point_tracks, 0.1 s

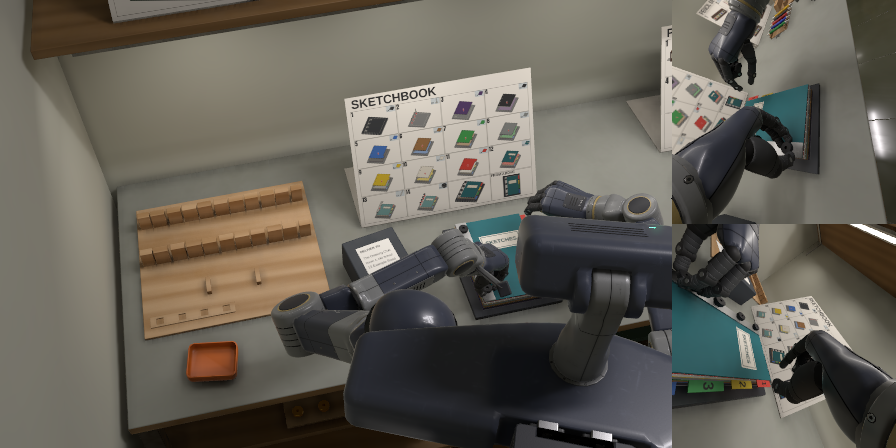R 429 -18 1707, -28 17 95, -87 -45 -17, 9, tips 15 30 124, 15 64 126, 6 44 74, -10 40 66, -21 39 60. L 311 131 1640, 3 64 77, -73 54 -42, 13, tips 16 -34 123, 23 -62 125, 6 -61 124, -10 -40 61, -21 -40 55. Base. Camera 1422, -4 -63 -77
0: (566.1, 203.7, 1.594)
1: (541.0, 217.8, 1.709)
2: (529.7, 211.6, 1.705)
3: (0.015, 0.030, 0.124)
4: (0.015, 0.064, 0.126)
5: (0.006, 0.044, 0.074)
6: (-0.010, 0.040, 0.066)
7: (-0.021, 0.039, 0.060)
10: (493.4, 251.1, 1.547)
11: (480.7, 291.1, 1.633)
12: (491.0, 282.0, 1.646)
13: (0.016, -0.034, 0.123)
14: (0.023, -0.062, 0.125)
15: (0.006, -0.061, 0.124)
16: (-0.010, -0.040, 0.061)
17: (-0.021, -0.040, 0.055)
base: (0.000, 0.000, 0.000)

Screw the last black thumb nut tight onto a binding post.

0: (566.3, 203.7, 1.594)
1: (541.1, 217.8, 1.710)
2: (529.8, 211.6, 1.705)
4: (0.016, 0.064, 0.126)
10: (492.6, 250.4, 1.548)
11: (480.9, 287.6, 1.638)
12: (489.6, 284.5, 1.642)
13: (0.016, -0.043, 0.120)
14: (0.022, -0.056, 0.123)
15: (0.006, -0.056, 0.122)
16: (-0.010, -0.040, 0.058)
17: (-0.021, -0.040, 0.053)
